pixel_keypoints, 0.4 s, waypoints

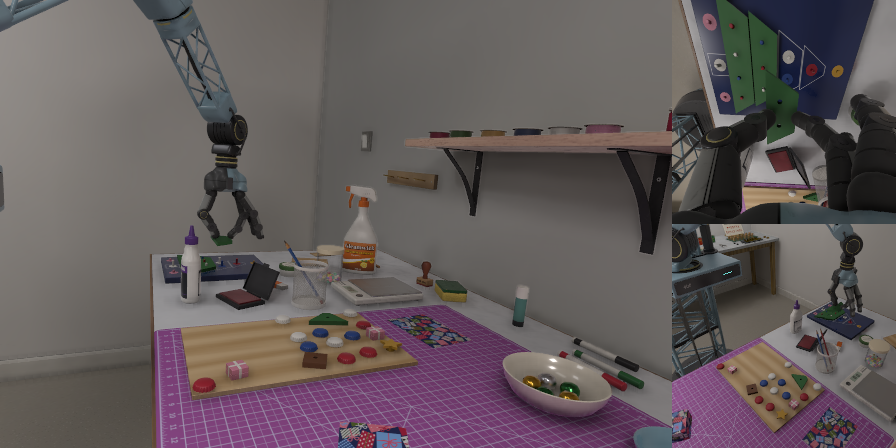R -313 19 1177, -7 99 14, 91 1 42, 20, tips 0 -23 176, 30 95 176, 0 20 179, -30 95 176. Camera 344, 7 -99 -15

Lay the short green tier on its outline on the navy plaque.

R388469545382529548392530543t500512496i500500500m500483493r500500500
